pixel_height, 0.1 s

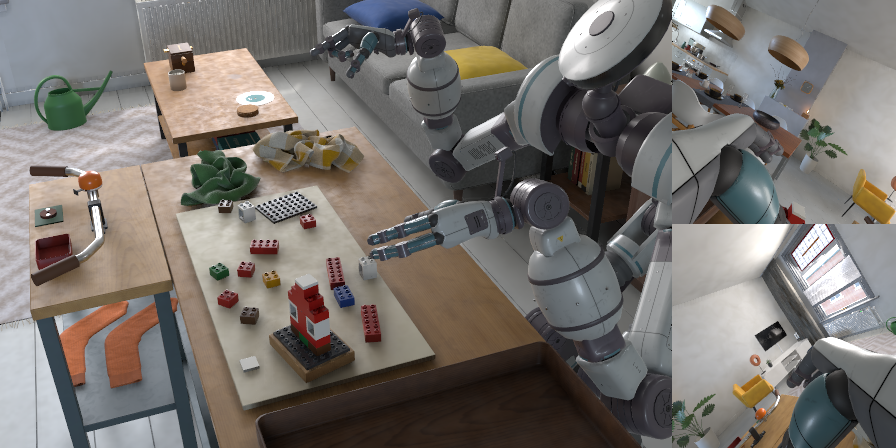R -36 688 1925, -73 34 -60, -68 -20 71, 77, tips 22 -11 153, 21 119 156, 8 54 93. L 75 744 1194, -85 39 37, 47 22 86, 119, tips 21 13 152, 30 -130 154, 6 -130 154. Base. Camera 1030, -2 52 86, 100 4 0

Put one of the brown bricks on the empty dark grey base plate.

R322062342500500500488t500511501i500493499m500500500 L395231286
